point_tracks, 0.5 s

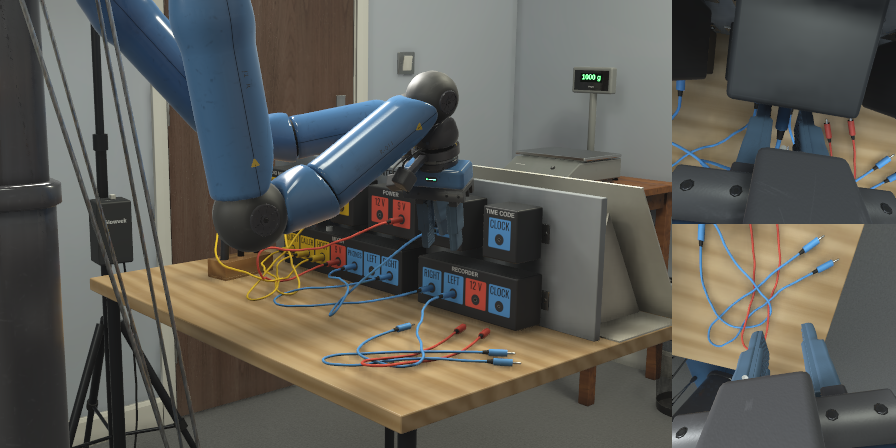R 161 22 1421, 11 91 41, 89 9 -44, 34. L 190 3 1737, 26 88 39, 63 15 -76, 24. Base. Camera 500, 0 -98 -19
0: (435.8, 164.0, 1.371)
1: (424.6, 235.9, 1.432)
2: (457.8, 239.3, 1.409)
10: (422.4, 165.8, 1.691)
11: (445.8, 226.1, 1.720)
12: (428.8, 222.6, 1.754)
base: (0.000, 0.000, 0.000)

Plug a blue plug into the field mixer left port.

0: (435.7, 163.9, 1.371)
1: (424.5, 235.8, 1.432)
2: (457.7, 239.3, 1.408)
10: (418.6, 153.6, 1.679)
11: (442.7, 214.7, 1.708)
12: (424.5, 211.2, 1.744)
